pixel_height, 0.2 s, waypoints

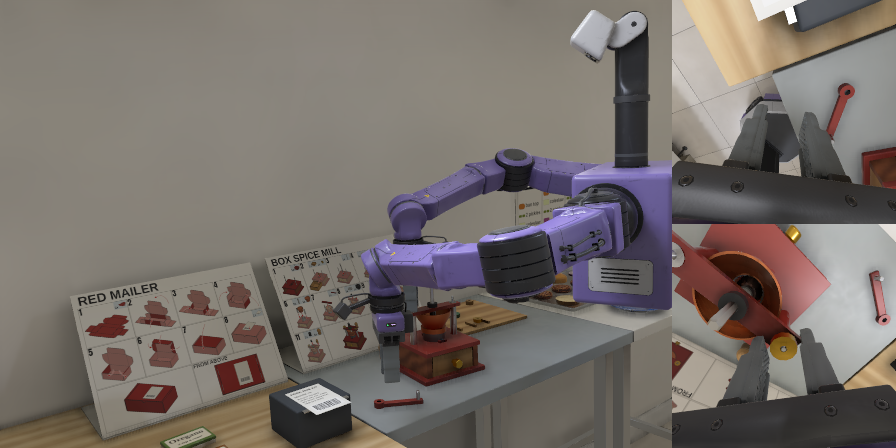R 148 401 1381, 0 100 0, -18 0 -98, 33. L 74 456 1124, 0 100 0, -6 0 100, 34. Base. Camera 568, -1 15 99, 100 7 0

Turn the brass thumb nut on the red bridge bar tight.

R411303167500500500467 L389370113 B500500500
